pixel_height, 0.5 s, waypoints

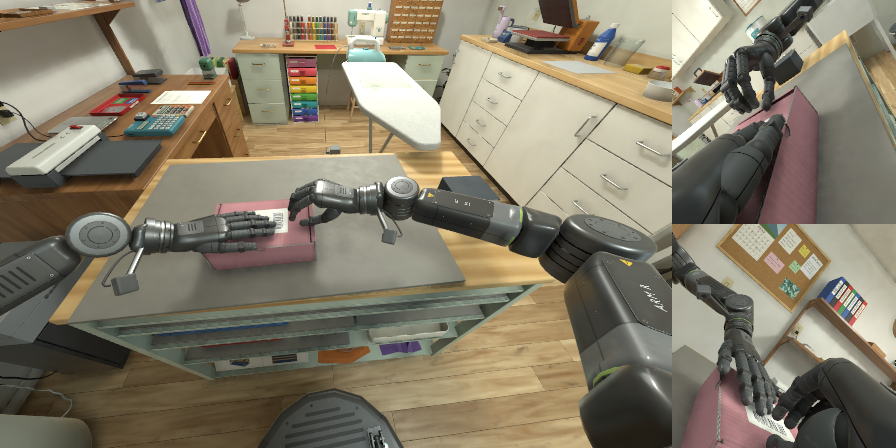R -72 368 347, -72 70 3, -70 -72 3, 13, tips 15 34 124, 21 62 126, 4 62 125, -12 63 122, -27 65 109. L -211 431 289, 29 94 16, -83 33 -44, 28, tips 55 -104 75, 26 -142 99, 5 -151 105, -17 -142 100, -40 -123 85. Base. Head -9 39. Camera 466, 2 74 67, 100 -3 0

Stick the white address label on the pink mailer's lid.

R299218096500500500507t500494502i500499500m500500500r500500500 L239245031498501502499t500500500i500498498m501503501r500498498l500500500 B500500500
